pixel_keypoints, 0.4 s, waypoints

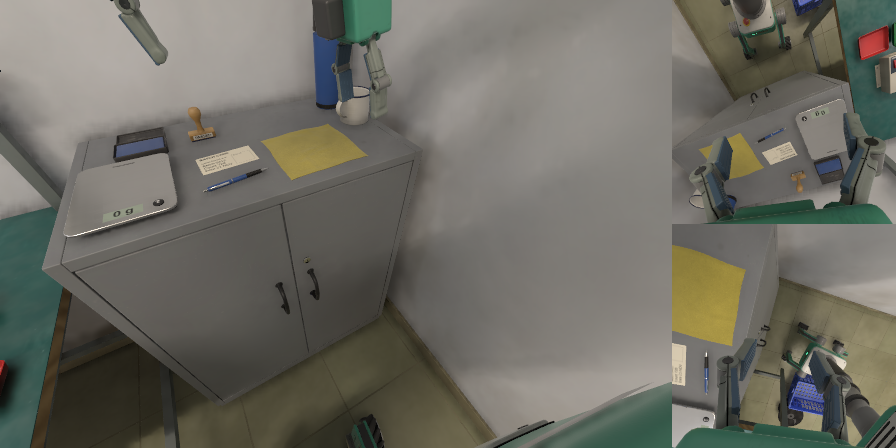R 37 -180 388, 14 64 75, 55 58 -60, 65. L -238 -145 248, 0 72 70, -94 23 -24, 116. Base. Camera 1226, 0 -72 -70

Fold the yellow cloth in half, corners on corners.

R518158499508303499543329499 L129071498157278498326258499 B601509472
